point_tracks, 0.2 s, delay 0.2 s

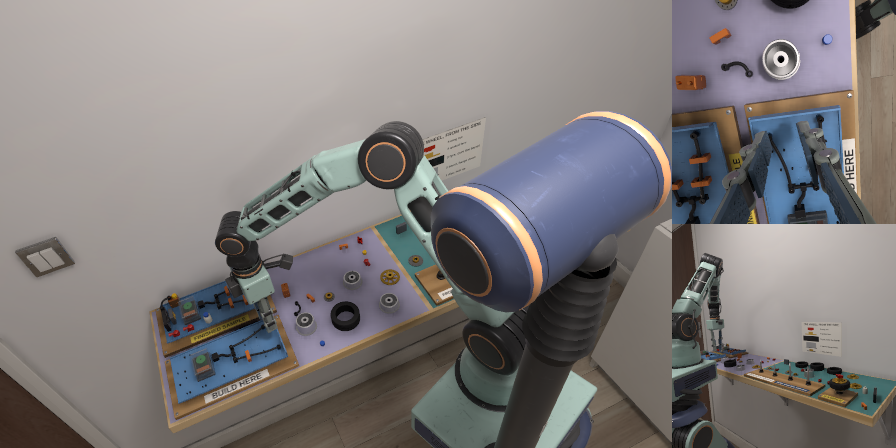R -162 218 1122, 11 71 69, 50 56 -66, 33. Base. Camera 1005, -11 -71 -70
0: (253.4, 284.5, 1.038)
1: (260.8, 308.8, 1.139)
2: (270.0, 324.4, 1.104)
base: (0.000, 0.000, 0.000)

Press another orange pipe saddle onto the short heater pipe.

0: (284.9, 255.9, 1.093)
1: (287.7, 282.5, 1.192)
2: (300.8, 294.4, 1.161)
